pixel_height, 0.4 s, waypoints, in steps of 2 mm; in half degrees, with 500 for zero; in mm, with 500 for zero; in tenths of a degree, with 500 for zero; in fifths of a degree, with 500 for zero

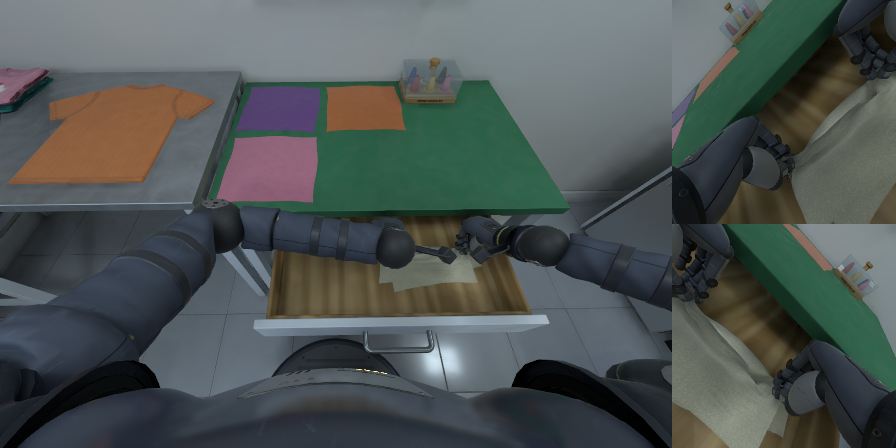R 332 591 307, 0 100 1, -23 -1 97, 0, tips 18 35 123, 22 48 125, 4 43 124, -12 47 121, -28 84 110. L 139 591 304, 0 100 0, -20 0 -98, 0, tips 18 -39 122, 21 -50 126, 4 -42 123, -12 -47 122, -27 -49 110. Base. Head 0 57. Camera 1265, 0 84 54, 100 0 0

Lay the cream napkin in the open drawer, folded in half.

R460244337503500500500t503534482i496478488m501493495r500501500l500500500 L388246337503500500500t502469483i497525487m501507495r500499500l500500500 B500500500
